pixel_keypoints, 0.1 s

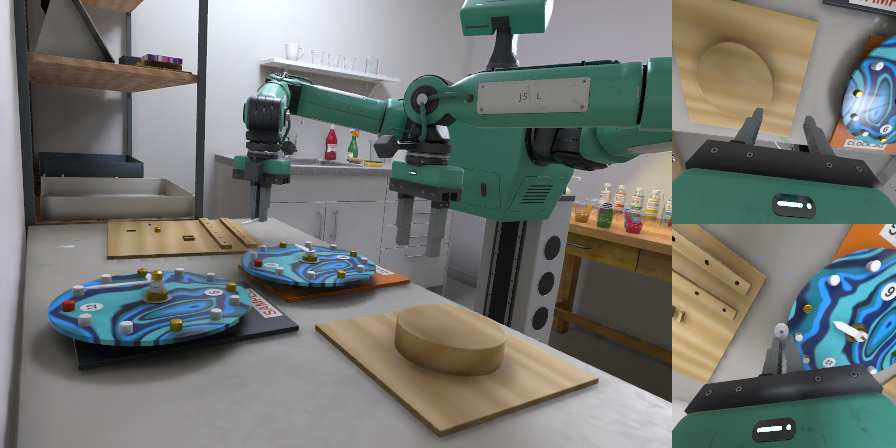R -162 -18 982, -9 98 20, 94 15 -30, 7. L 125 29 709, -8 98 20, -50 -21 84, 60. Base. Camera 292, 8 -98 -19

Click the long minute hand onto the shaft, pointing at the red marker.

R437403477430489477438491476 L589409500 B500500500
